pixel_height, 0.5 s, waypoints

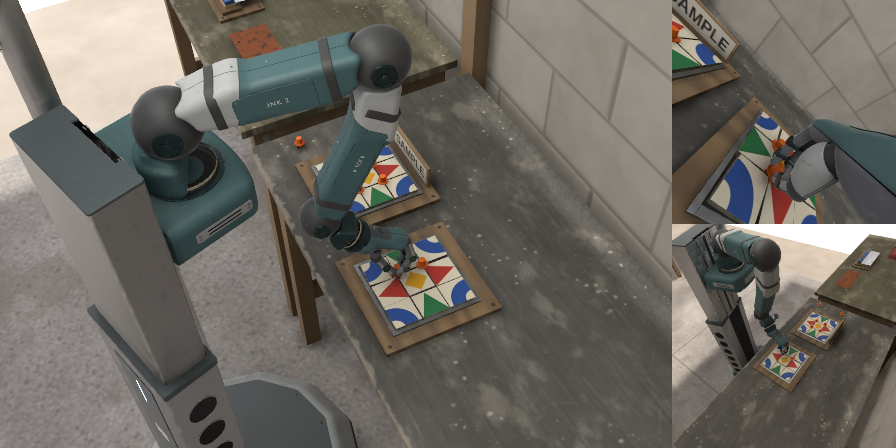R 22 1292 1013, 13 99 -7, 96 -11 24, 1, tips 13 40 122, 26 58 126, 6 52 123. Base. Camera 1340, -6 75 66, 100 7 0

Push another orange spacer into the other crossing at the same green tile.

R394266055500500501499t504505500i497491497m500498499 B500500500
